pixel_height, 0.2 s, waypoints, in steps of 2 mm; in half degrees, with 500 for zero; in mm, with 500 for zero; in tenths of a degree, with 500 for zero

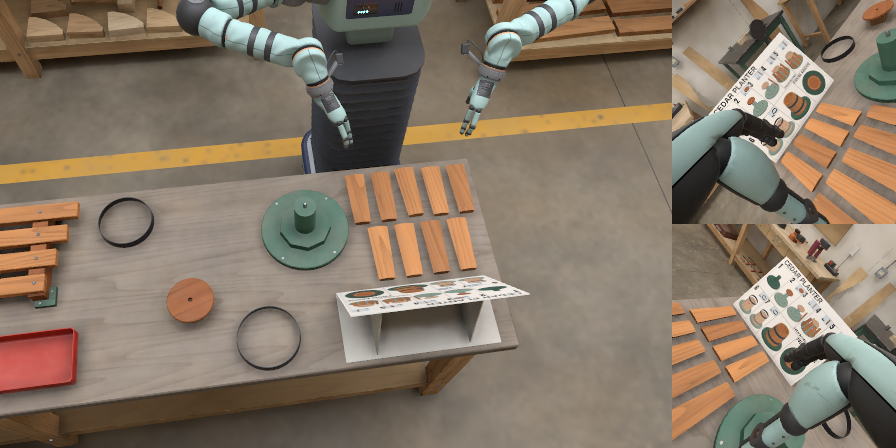R 63 1236 891, 13 99 6, 47 0 -88, 81, tips 13 -10 103, 18 89 104, 3 90 105. L 389 1236 938, -13 99 3, 20 0 98, 81, tips 13 10 103, 18 -89 104, 3 -89 105. Base. Camera 2381, 4 89 45, 100 -4 0

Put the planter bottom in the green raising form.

R339127573500500500500i500500500 L466115572500500500500 B500462500
